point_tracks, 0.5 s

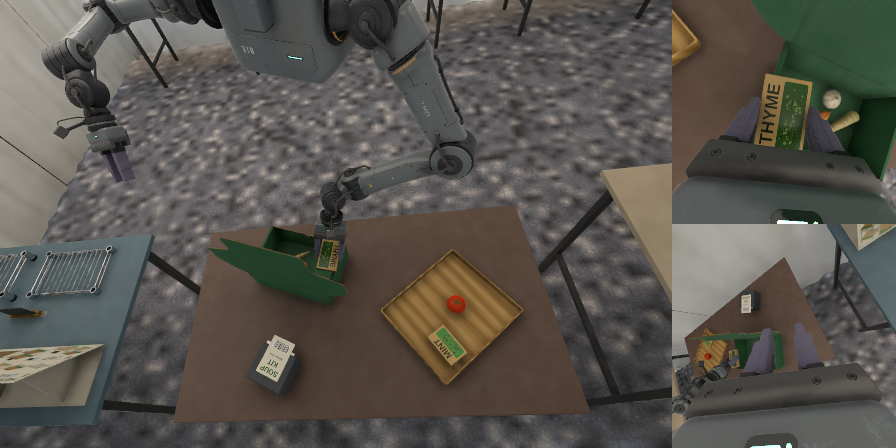R -560 -125 874, 19 92 34, -87 1 49, 30. L -22 98 1074, -6 85 52, -98 -15 12, 64. Base. Camera 1107, -14 -52 -84
0: (103.0, 129.2, 0.833)
1: (127.9, 174.7, 0.861)
2: (117.2, 176.1, 0.886)
10: (330.1, 221.6, 1.012)
11: (315.6, 251.4, 1.079)
12: (340.8, 255.4, 1.069)
base: (0.000, 0.000, 0.000)

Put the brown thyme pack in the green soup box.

0: (128.6, 143.3, 0.840)
1: (153.9, 187.5, 0.869)
2: (146.9, 187.5, 0.902)
10: (312.3, 234.7, 1.035)
11: (299.8, 262.5, 1.104)
12: (321.2, 269.3, 1.081)
